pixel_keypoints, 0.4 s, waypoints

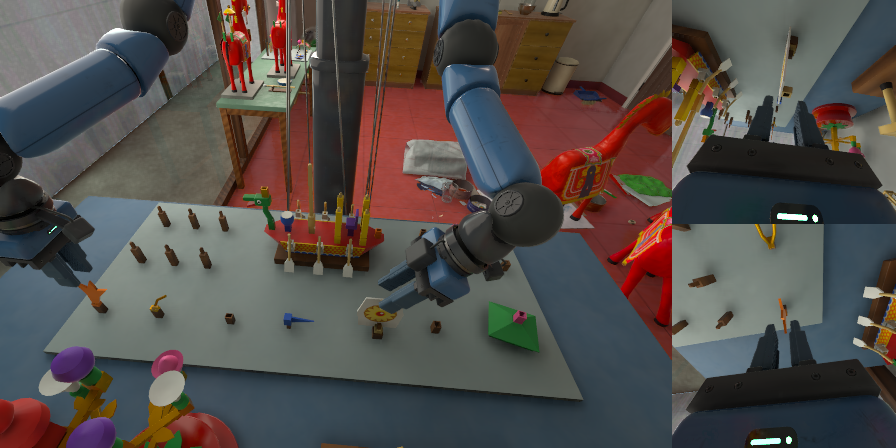R -439 81 503, -9 72 69, -7 69 -72, 20. L 86 112 481, -61 55 58, -7 68 -73, 31. Base. Camera 560, 4 -72 -69

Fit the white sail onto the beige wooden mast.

R195494500 L609567545551638541549597537 B500500500
